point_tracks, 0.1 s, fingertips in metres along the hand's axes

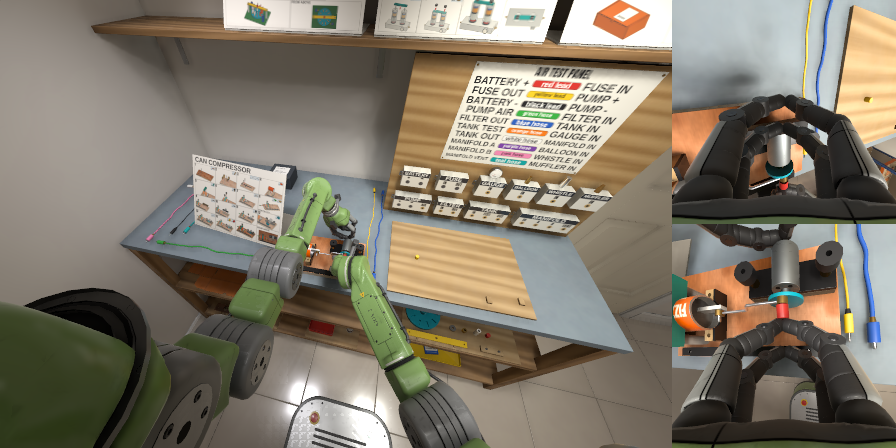R 23 147 819, -9 12 99, 95 30 5, 0, tips 18 -6 146, 18 4 146, -18 6 146, -18 -4 146. L 50 33 903, 44 53 73, 89 -12 -45, 0, tips 18 7 146, 18 -6 146, -18 -8 146, -18 5 146. Base. Camera 772, 0 -67 -74
0: (346.3, 267.5, 0.700)
1: (338.9, 264.1, 0.818)
2: (344.3, 265.8, 0.819)
3 thumb: (0.018, -0.006, 0.146)
4 index: (0.018, 0.004, 0.146)
5 middle: (-0.018, 0.006, 0.146)
6 ring: (-0.018, -0.004, 0.146)
10: (334.3, 214.3, 0.816)
11: (350.2, 231.3, 0.899)
12: (345.5, 231.9, 0.908)
13 thumb: (0.018, 0.007, 0.146)
14 index: (0.018, -0.006, 0.146)
15 middle: (-0.018, -0.008, 0.146)
16 ring: (-0.018, 0.005, 0.146)
base: (0.000, 0.000, 0.000)

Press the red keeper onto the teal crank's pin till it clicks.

0: (346.4, 264.4, 0.702)
1: (339.1, 261.1, 0.821)
2: (344.5, 262.8, 0.822)
3 thumb: (0.018, 0.015, 0.134)
4 index: (0.018, -0.026, 0.127)
5 middle: (-0.018, -0.023, 0.128)
6 ring: (-0.018, 0.024, 0.128)
10: (333.8, 217.3, 0.817)
11: (349.7, 234.4, 0.899)
12: (345.0, 234.9, 0.908)
13 thumb: (0.018, 0.005, 0.145)
14 index: (0.018, -0.002, 0.145)
15 middle: (-0.018, -0.004, 0.144)
16 ring: (-0.018, 0.002, 0.145)
